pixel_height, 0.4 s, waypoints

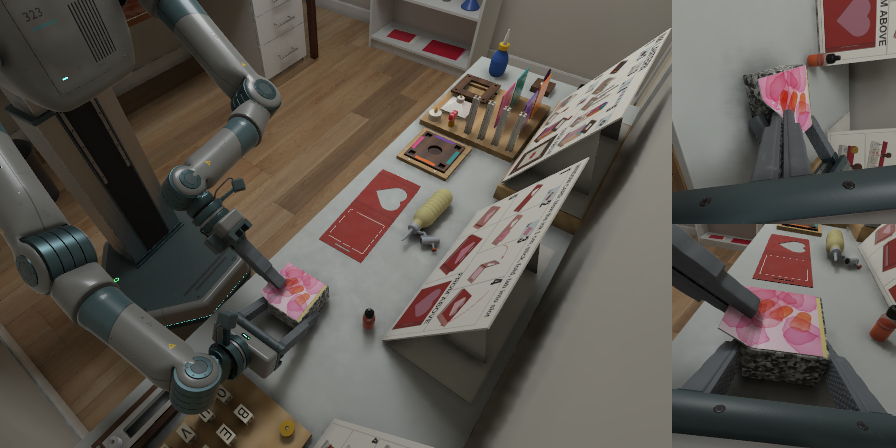R -101 759 393, 51 45 73, 82 1 -57, 82. L -135 714 427, 66 60 -45, 49 -80 -35, 1. Base. Camera 778, -2 78 63, 100 2 0

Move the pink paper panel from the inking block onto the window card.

R294310005498501500490 L267269098497501497499 B500500500
